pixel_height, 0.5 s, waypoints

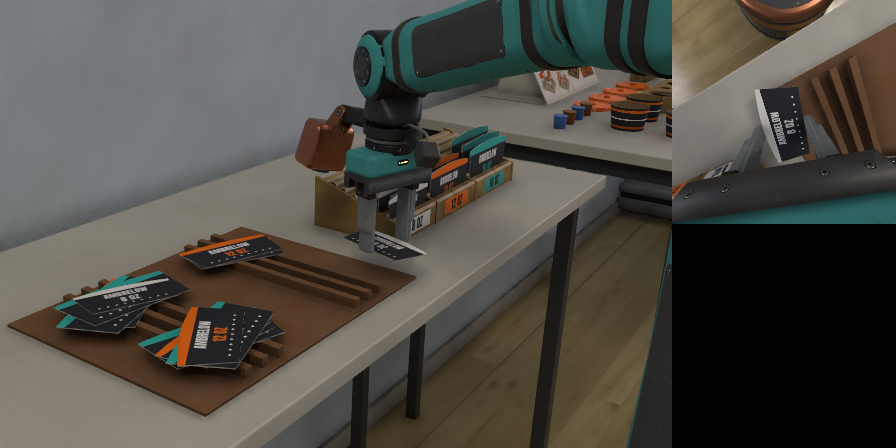R 74 384 1002, -1 100 0, -76 -1 -65, 55. Camera 430, 1 34 94, 100 -2 0

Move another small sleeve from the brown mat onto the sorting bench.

R453238036500608499492
